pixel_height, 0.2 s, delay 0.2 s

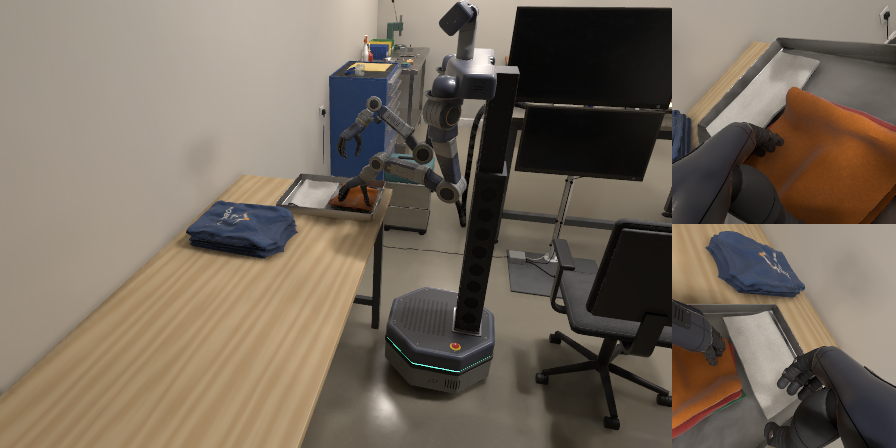R 57 744 1981, 0 100 0, -94 0 -35, 40, tips 15 19 124, 21 74 125, 4 75 125, -13 75 122, -27 77 110. L 75 896 1825, -1 100 1, 86 1 -51, 96, tips 15 13 123, 21 -106 124, 4 -106 125, -13 -107 121, -28 -103 103. Base. Camera 927, -1 48 87, 100 1 0

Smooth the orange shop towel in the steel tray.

R350153183t500499500i500500500m500500500r500500500l500500500 L355194057499500500499t500499500i500500500m500500500r500500500l500498500 B500500500
